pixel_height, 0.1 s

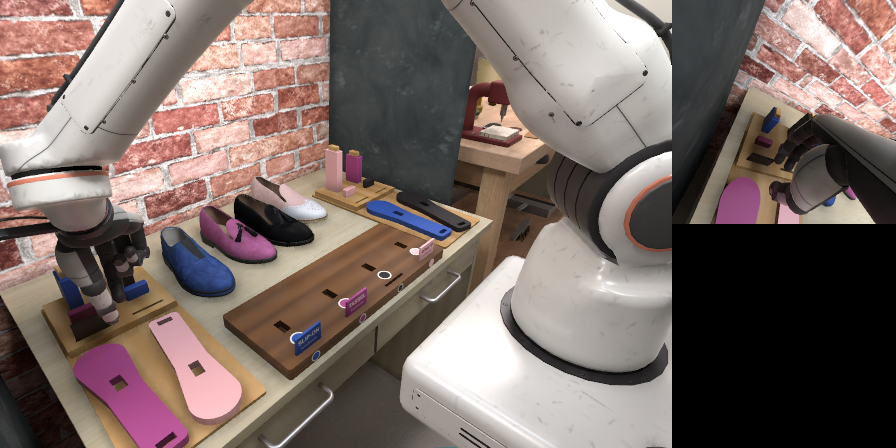R -359 410 493, 3 100 0, -47 2 88, 28, tips 21 41 177, 34 91 178, 8 91 178, -14 57 94, -30 56 84. Base. Camera 495, 0 48 88, 100 0 0

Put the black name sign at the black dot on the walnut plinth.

R089302083499474503499t500500500r500500500l500500500 B500500500
